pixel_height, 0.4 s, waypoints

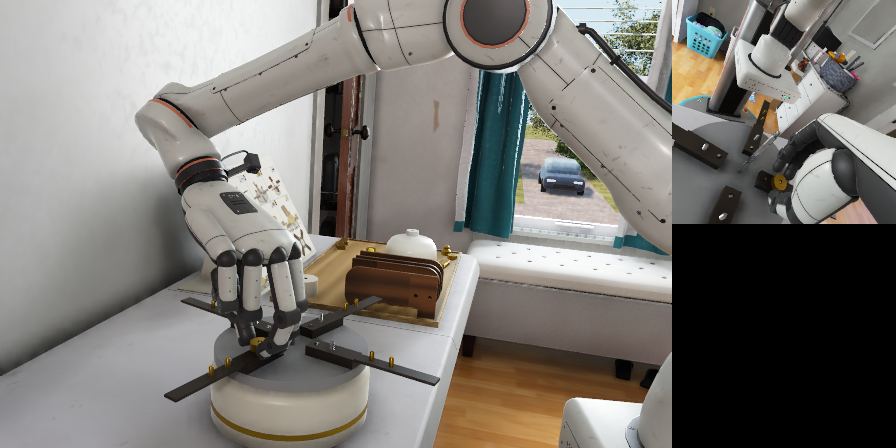R -79 305 681, 4 100 -7, 74 -8 -67, 26, tips 21 43 176, 34 90 178, 9 90 177, -14 57 92, -31 56 84. Base. Camera 432, 1 23 97, 100 -5 0

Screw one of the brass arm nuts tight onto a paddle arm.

R259335128500430499499t500500500i500500500m500500500r500500502l500500500 B500500500
